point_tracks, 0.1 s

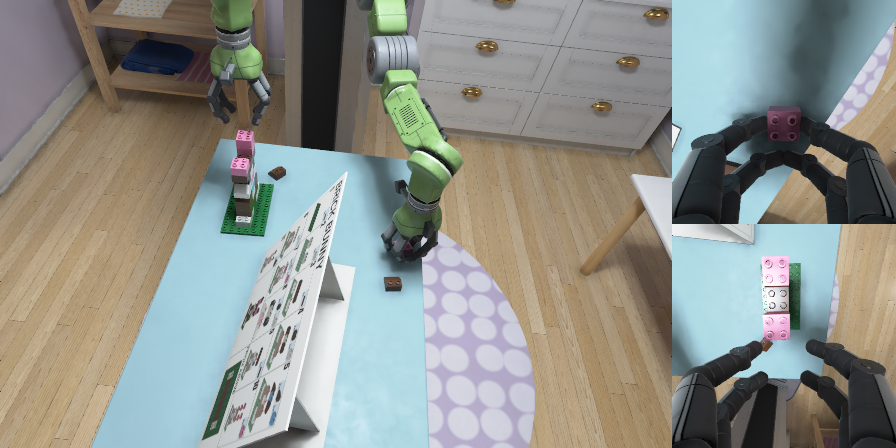R -192 -227 929, -6 67 74, -100 -7 -1, 44, tips 18 -29 147, 18 31 147, -18 25 146, -18 -26 146. L 153 59 975, -7 65 75, 93 -23 28, 25, tips 19 20 146, 18 -21 146, -18 -5 140, -18 5 140. Base. Camera 1498, 7 -66 -75
0: (235.1, 56.9, 0.841)
1: (257.0, 113.3, 0.930)
2: (225.9, 111.0, 0.929)
3: (0.018, -0.029, 0.147)
4: (0.018, 0.031, 0.147)
5: (-0.018, 0.025, 0.146)
6: (-0.018, -0.026, 0.146)
10: (417.7, 213.1, 0.884)
11: (415.4, 248.0, 0.981)
12: (396.8, 253.1, 0.968)
13: (0.019, 0.020, 0.146)
14: (0.018, -0.021, 0.146)
15: (-0.018, -0.005, 0.140)
16: (-0.018, 0.005, 0.140)
base: (0.000, 0.000, 0.000)

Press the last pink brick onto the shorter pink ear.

0: (227.3, 38.5, 0.855)
1: (249.0, 95.7, 0.945)
2: (219.1, 92.8, 0.945)
4: (0.018, 0.030, 0.147)
5: (-0.018, 0.028, 0.147)
6: (-0.018, -0.028, 0.147)
10: (419.2, 206.4, 0.871)
11: (413.6, 243.4, 0.965)
12: (401.2, 246.8, 0.957)
13: (0.019, -0.013, 0.127)
14: (0.018, 0.025, 0.117)
15: (-0.018, 0.023, 0.121)
16: (-0.018, -0.023, 0.121)
